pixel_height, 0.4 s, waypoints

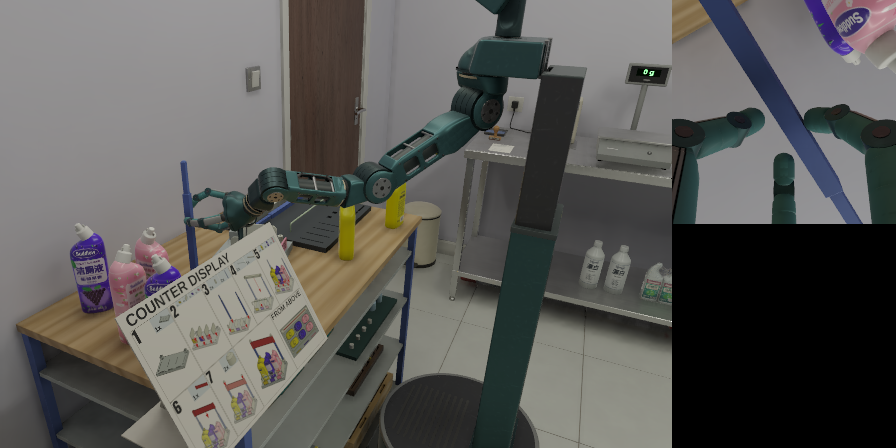R -341 502 1152, -97 21 12, -24 -86 -44, 38, tips 0 -26 153, 23 13 152, -25 15 153. Base. Camera 718, 1 41 91, 100 -2 0

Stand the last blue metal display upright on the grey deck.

R194215216500500500498t500500500i500500500m502499500 B500500500
